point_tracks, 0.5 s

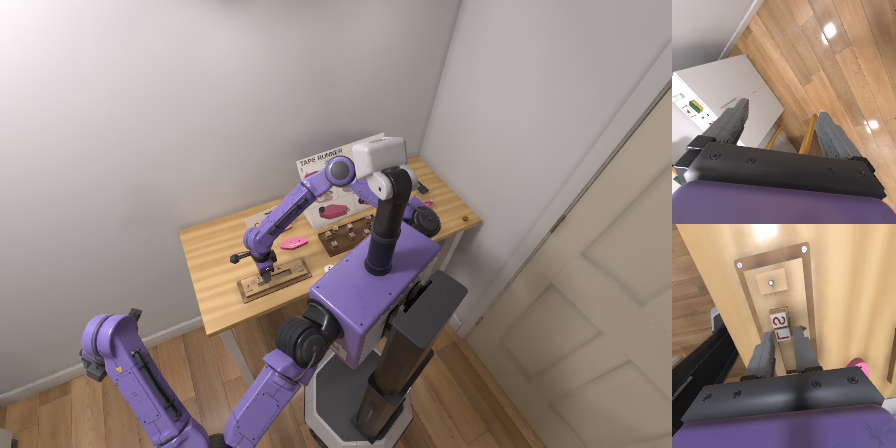R -255 184 1255, -5 65 76, -44 -70 57, 28. L -526 346 807, -44 62 65, 85 53 7, 94. Base. Camera 1142, 4 -65 -76
0: (260.7, 254.9, 1.164)
1: (266.8, 279.2, 1.241)
2: (262.5, 268.8, 1.269)
10: (109.9, 352.0, 0.729)
11: (130.9, 383.6, 0.811)
12: (87.3, 359.2, 0.804)
base: (0.000, 0.000, 0.000)

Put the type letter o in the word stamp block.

0: (282.9, 229.4, 1.171)
1: (280.7, 255.4, 1.247)
2: (280.9, 243.4, 1.279)
10: (110.2, 351.8, 0.729)
11: (131.2, 383.5, 0.811)
12: (87.6, 359.1, 0.803)
base: (0.000, 0.000, -0.001)
